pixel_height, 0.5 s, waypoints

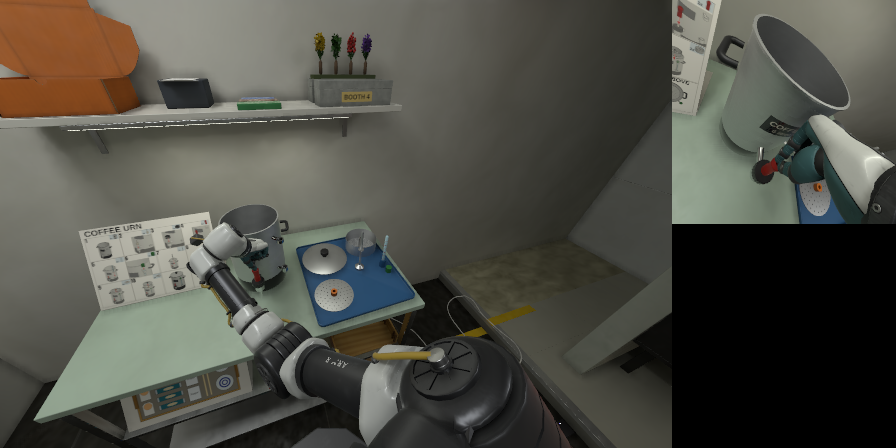R -272 547 538, -1 100 1, 13 -1 99, 0, tips 8 39 124, 18 46 124, 6 43 68, -10 41 61, -21 40 55. Base. Head -46 35. Camera 748, 1 57 82, 100 -1 0

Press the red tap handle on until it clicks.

R254268188499500499500t507508498i500497499m500500501r500500501l500500500 B500500500 E501500
